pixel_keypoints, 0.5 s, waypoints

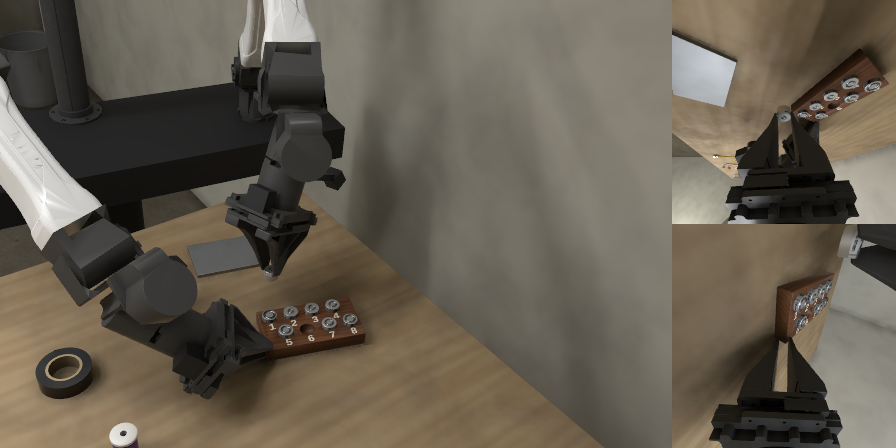R -93 153 821, 77 48 42, 62 -72 -32, 13. L -85 55 887, -30 93 22, 85 37 -38, 18. Camera 1444, 8 -80 -60

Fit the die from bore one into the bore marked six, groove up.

R342618499417692499432670500 L500484446480625438458608437
